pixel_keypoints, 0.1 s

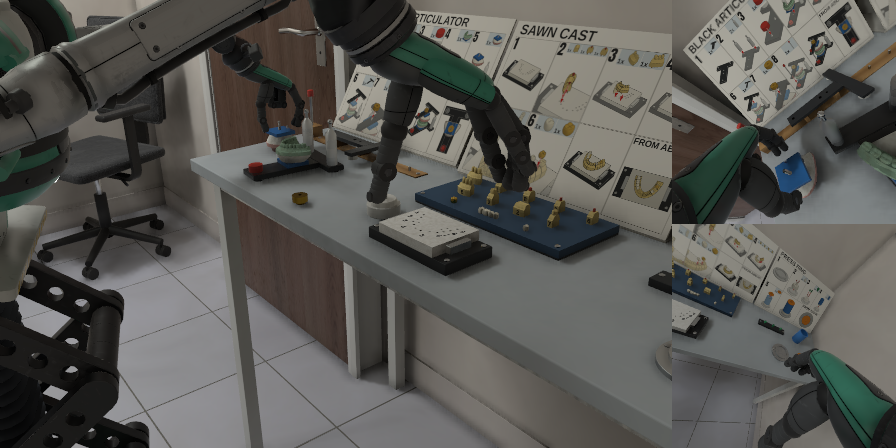R 93 -38 589, 6 92 39, 97 -15 21, 96, tips 15 -12 123, 21 106 124, 4 106 125, -13 107 122, -28 104 102. L -120 -217 1460, 5 92 38, -84 24 -49, 60, tips 15 -11 124, 23 -86 125, 6 -86 125, -10 -40 66, -21 -39 59. Base. Camera 428, -5 -92 -39

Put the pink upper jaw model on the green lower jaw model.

R605224500t500500500 L439273503429361504459352502t500503500i501500500m500501500r500500501l500500501 B500500500
